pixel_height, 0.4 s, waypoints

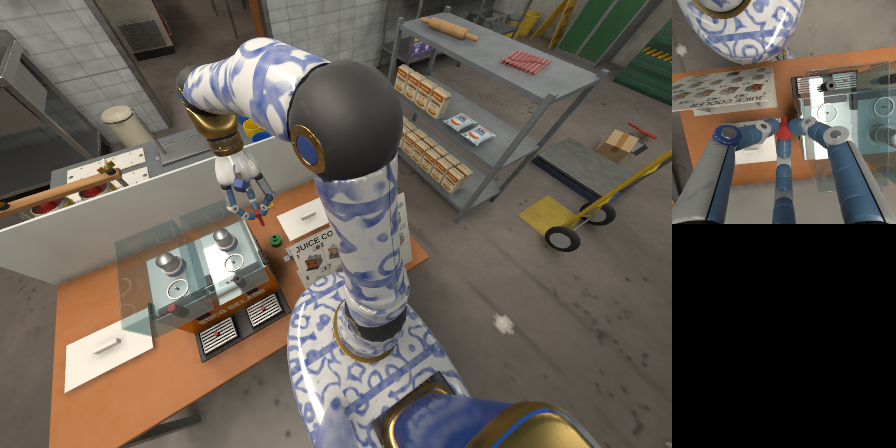R -186 449 329, 14 95 -28, -98 17 9, 13, tips 0 -15 146, 12 7 146, -13 7 146. Base. Camera 879, 0 84 55, 100 0 0

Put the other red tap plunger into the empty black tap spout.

R222242413499499500487t500507496i490495495m509495495 B500500500
